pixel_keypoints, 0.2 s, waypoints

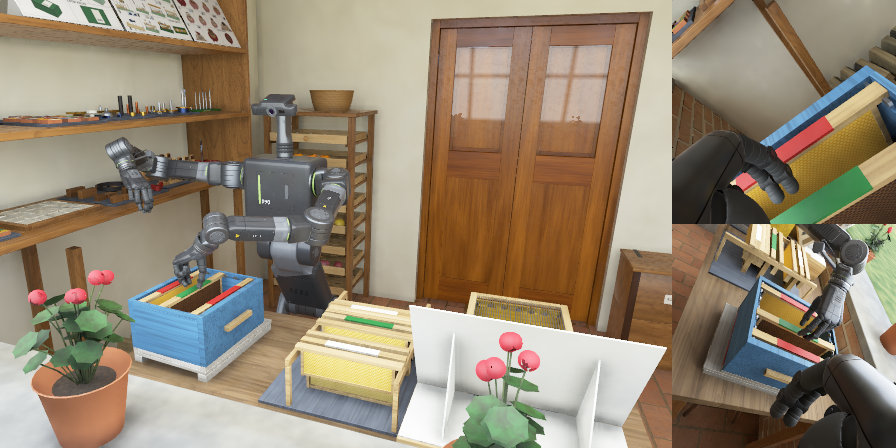R -669 -55 1675, -1 96 27, 74 19 -65, 28, tips 15 25 124, 23 67 126, 7 68 125, -10 40 66, -21 39 59. L -430 176 1446, -4 95 31, 92 15 -36, 28, tips 15 -24 124, 24 -67 126, 6 -68 126, -10 -43 59, -22 -41 54. Base. Camera 785, 1 -96 -27

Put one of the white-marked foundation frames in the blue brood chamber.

R305424500306473498310477502t500500500i500500500m500500500r500500500l499500499 L355522497362580498352576496t500500500i499500500m500500500r500502505l501502504 B500500500
